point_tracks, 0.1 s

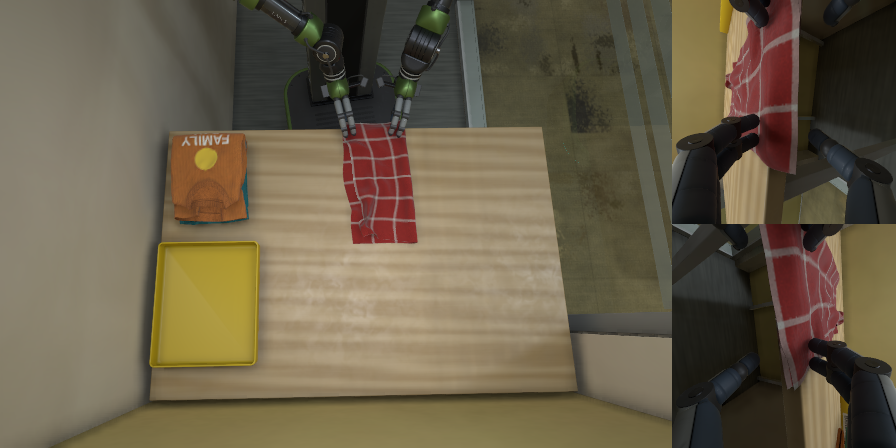R 35 -266 1198, 25 92 29, 2 29 -96, 53, tips 0 -35 146, 12 35 147, -12 35 147. L 163 -266 1199, -24 93 28, -2 -29 96, 53, tips 0 36 145, 12 -35 147, -12 -34 147. Base. Camera 1093, 1 -22 -97
0: (336.7, 85.5, 1.164)
1: (346.6, 127.8, 1.233)
2: (347.9, 129.9, 1.164)
3: (0.000, -0.035, 0.146)
4: (0.012, 0.035, 0.147)
5: (-0.012, 0.035, 0.147)
10: (404.7, 85.1, 1.165)
11: (390.9, 127.5, 1.234)
12: (394.7, 129.6, 1.164)
13: (0.000, 0.036, 0.145)
14: (0.012, -0.035, 0.147)
15: (-0.012, -0.034, 0.147)
base: (0.000, 0.000, 0.000)

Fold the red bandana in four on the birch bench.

0: (336.7, 85.9, 1.166)
1: (346.6, 128.1, 1.236)
2: (347.9, 130.3, 1.165)
3: (0.000, -0.036, 0.146)
10: (404.6, 85.5, 1.167)
11: (390.8, 127.8, 1.236)
12: (394.6, 130.0, 1.166)
13: (0.000, 0.035, 0.145)
14: (0.012, -0.034, 0.147)
15: (-0.012, -0.035, 0.147)
